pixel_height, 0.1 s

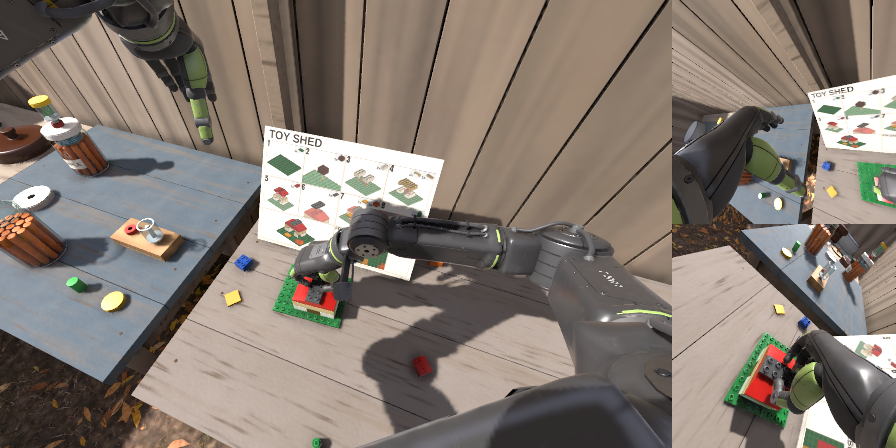R -42 579 306, 5 100 -3, -96 5 27, 16, tips 18 25 112, 16 69 114, 7 44 74, -10 41 66, -21 39 59. L -188 224 397, 0 100 0, 26 0 -96, 96, tips 15 12 123, 21 -106 124, 4 -106 125, -13 -107 122, -28 -104 102. Base. Camera 654, 0 77 64, 100 0 0

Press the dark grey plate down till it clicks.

R316285077500500500491t499507495i501493495m500500501r500499500l500500500 L206112431 B500500500
